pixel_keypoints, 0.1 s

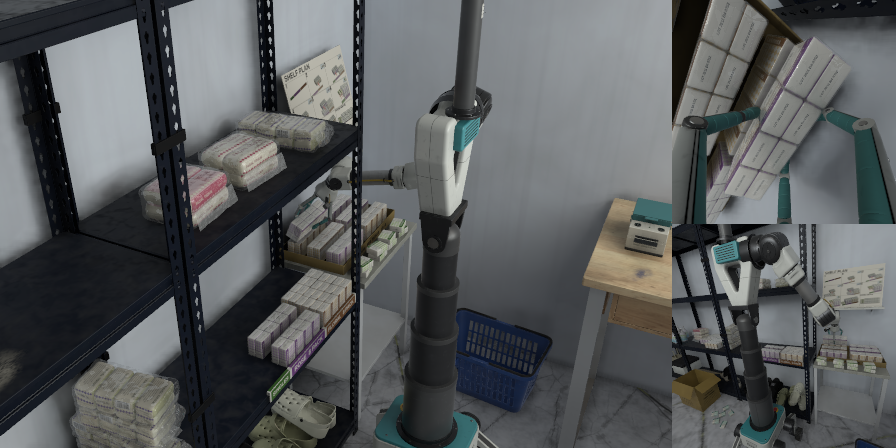R -115 -20 2752, -50 60 63, -74 -67 6, 64, tips 0 -43 200, 30 19 199, -31 19 199. Base. Camera 2117, 0 -87 -49

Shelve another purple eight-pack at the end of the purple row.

R484459499476498499463480499t500528495i493479496m506480496 B500500500
